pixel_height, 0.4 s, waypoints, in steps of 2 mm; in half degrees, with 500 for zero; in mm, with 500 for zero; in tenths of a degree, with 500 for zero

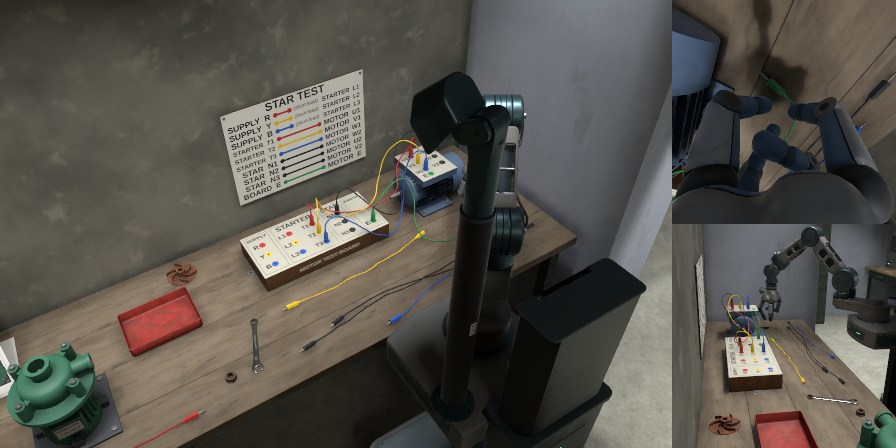R 365 1173 1379, 0 100 0, 25 0 -97, 0, tips 0 -34 157, 21 0 158, 0 -24 98, -20 0 157. Base. Camera 2006, -4 67 74, 100 7 0

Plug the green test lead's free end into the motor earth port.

R476202401507497502500t500500500i500500501m500500500r500500500 B500500500
